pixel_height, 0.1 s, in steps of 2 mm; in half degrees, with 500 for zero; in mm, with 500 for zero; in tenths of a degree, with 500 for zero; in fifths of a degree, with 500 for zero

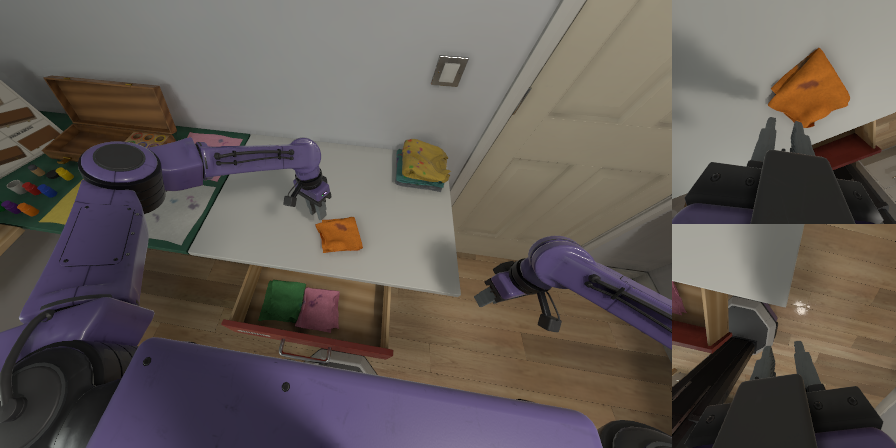R 372 612 177, -10 99 -3, 97 10 23, 30. L -55 616 439, 11 99 -9, 74 -14 -65, 24. Base. Head 9 57. Camera 1519, 0 84 54, 100 0 0

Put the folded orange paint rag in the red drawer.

R487298453 L318211451501505500503 B500500500
